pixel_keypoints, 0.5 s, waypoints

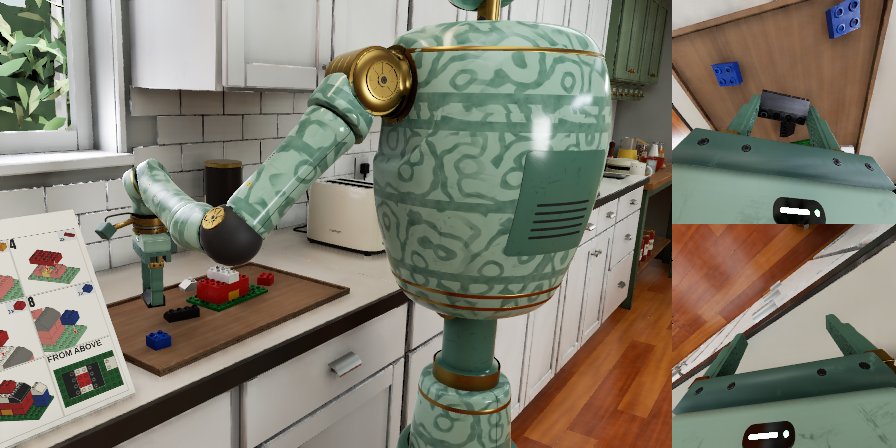R 352 34 1666, -4 97 22, -86 8 -50, 110. L -348 130 1132, -4 97 23, -49 -22 85, 62. Base. Camera 1374, 4 -97 -22

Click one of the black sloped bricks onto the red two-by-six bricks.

R627454500 L363469586353549571376560597 B500500500
